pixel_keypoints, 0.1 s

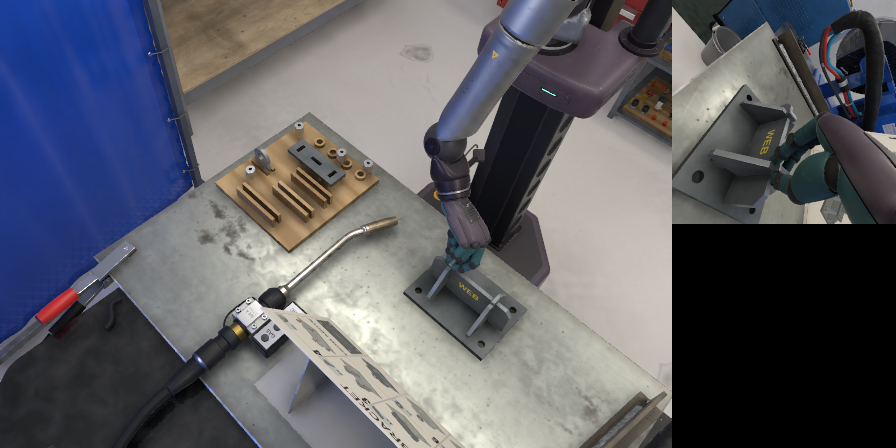R 231 72 1128, -25 76 61, 68 58 -45, 3, tips 14 36 125, 24 53 126, 6 55 125, -10 43 56, -22 42 51. Base. Camera 1072, 3 -56 -83

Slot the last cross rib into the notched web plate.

R643481498615548496622556498t502513496i498493497m500494497r500500500l501500500
